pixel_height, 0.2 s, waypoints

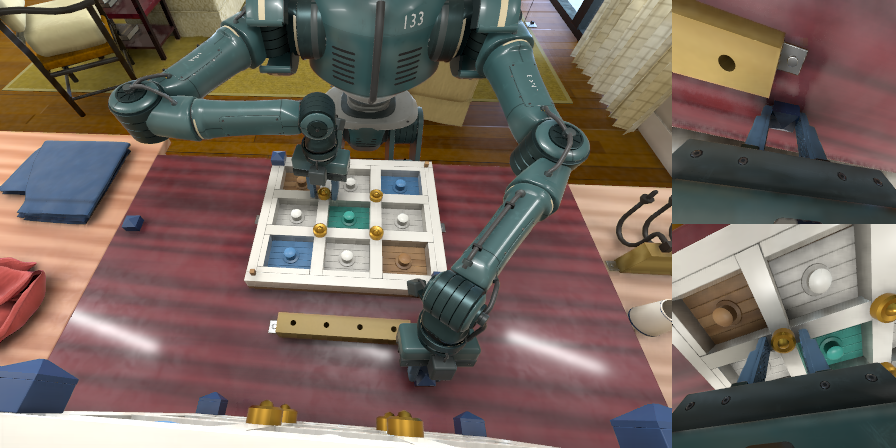R -39 544 434, 0 100 0, 98 0 -18, 40. L 141 580 64, -1 96 -30, 100 0 -1, 32. Base. Camera 599, -2 84 54, 100 2 0

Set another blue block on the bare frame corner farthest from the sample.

R323192054501501499500 L424372019500500499469 B500500500
